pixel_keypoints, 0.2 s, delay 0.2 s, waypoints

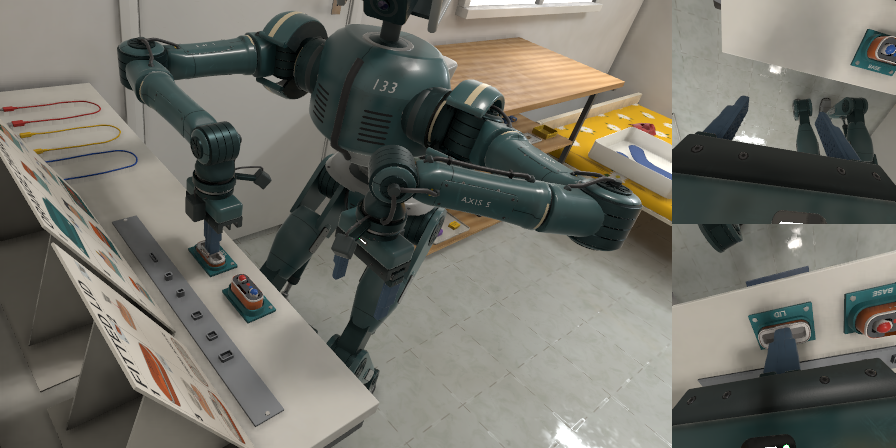R -223 39 938, -17 79 59, 63 54 -55, 0. L 37 101 796, -17 79 58, -63 -55 56, 88. Base. Camera 1429, 17 -79 -58

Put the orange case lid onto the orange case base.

R378437491374516493380527489 L539503501501566500547630499 B499500500
